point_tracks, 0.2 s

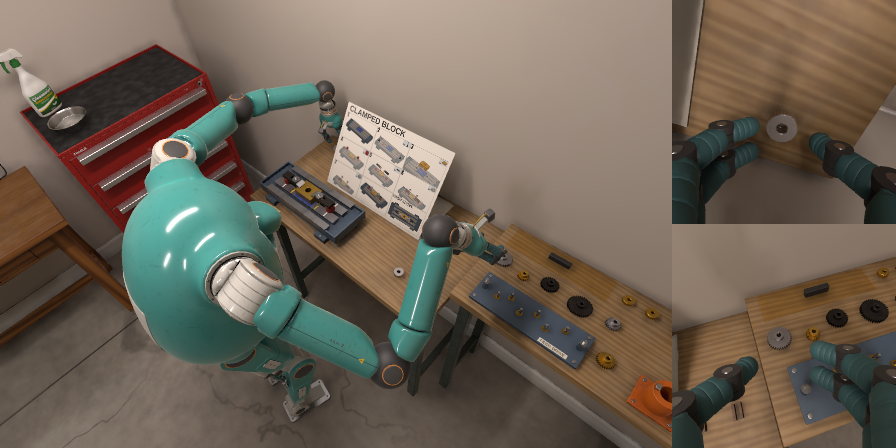R 371 47 986, 68 14 72, 49 65 -58, 41, tips 0 -30 145, 12 29 146, -12 29 147. L -1 -322 1571, 16 57 81, -88 -29 38, 40, tips 0 29 145, 12 -27 146, -12 -28 146. Base. Camera 1066, -11 -62 -78
0: (464.7, 236.9, 0.900)
1: (478.2, 234.0, 1.004)
2: (495.9, 251.0, 0.968)
3: (0.000, -0.030, 0.145)
4: (0.012, 0.029, 0.146)
5: (-0.012, 0.029, 0.147)
10: (329.3, 116.4, 1.474)
11: (328.0, 138.8, 1.582)
12: (341.4, 142.1, 1.560)
13: (0.000, 0.029, 0.145)
14: (0.012, -0.027, 0.146)
15: (-0.012, -0.028, 0.146)
base: (0.000, 0.000, 0.000)

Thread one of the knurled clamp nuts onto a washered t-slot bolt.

0: (464.7, 236.9, 0.900)
1: (478.1, 233.8, 1.004)
2: (496.0, 251.0, 0.968)
3: (0.000, -0.031, 0.145)
10: (330.4, 121.0, 1.491)
11: (329.0, 142.9, 1.599)
12: (342.5, 146.2, 1.576)
14: (0.012, -0.028, 0.146)
